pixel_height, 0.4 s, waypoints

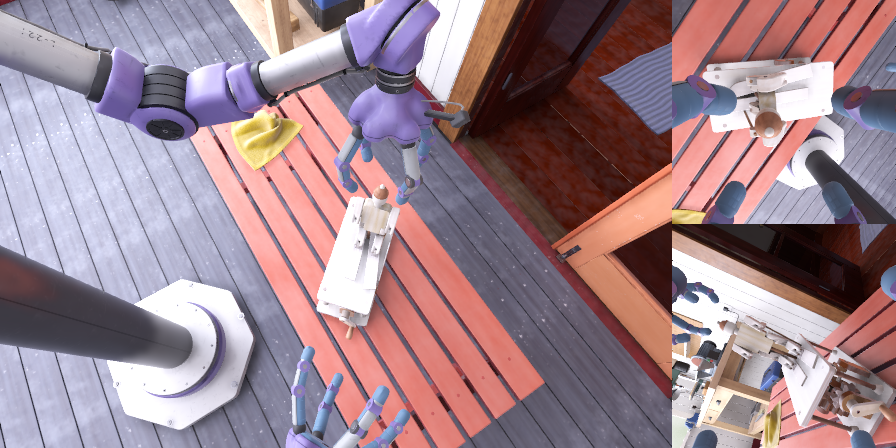R 37 790 12, 50 5 86, -31 94 13, 195, tips 0 -110 179, 109 0 179, 0 110 179, -110 0 179. L 90 637 379, 0 95 -32, 42 -29 -86, 109, tips 0 64 179, 64 0 179, 0 -64 179, -65 0 179. Camera 1054, 0 92 40, 100 0 0

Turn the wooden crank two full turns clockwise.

R355386264t500500500i500500500m500500500r500500500 L386162456500499497501i500499500m500500500r499500500
